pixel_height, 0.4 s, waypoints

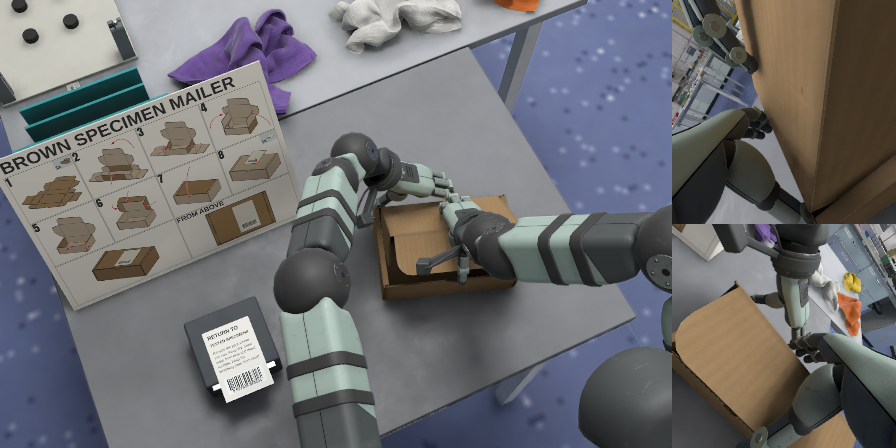R 159 1154 465, 2 99 -14, -13 14 98, 81, tips 13 -22 96, 17 100 97, 4 101 99, -11 101 95. L 106 1238 571, 0 100 0, -99 0 -14, 81, tips 11 20 98, 16 -102 95, 3 -101 99, -10 -100 96. Base. Camera 1287, -2 92 40, 100 2 0

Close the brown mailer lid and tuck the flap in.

R448239110511500501499t498501501i500500500m500500500r500500500 L412203050501501499500t502486506i501505503m500505501r500501500 B500500500
